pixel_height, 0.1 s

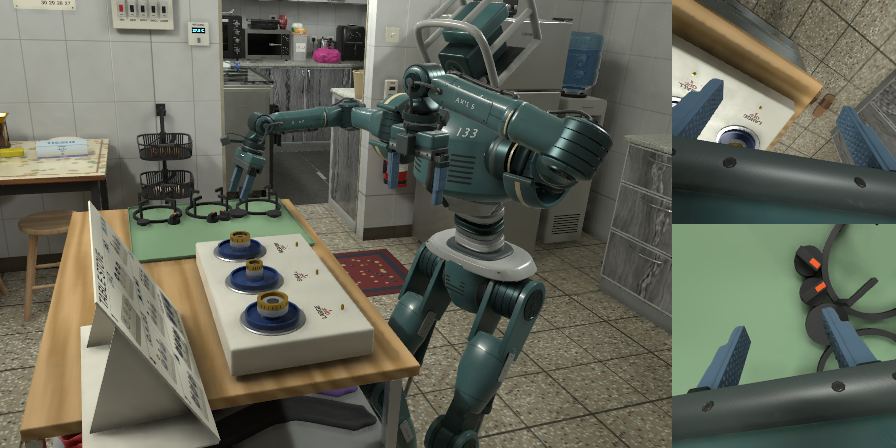R -265 533 1665, -29 94 -18, -52 0 85, 70. L 166 336 1103, 0 100 0, 62 0 -79, 110. Base. Camera 632, 1 35 94, 100 -4 0

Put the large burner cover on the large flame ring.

R238193079498519505500 L413189297 B500500500
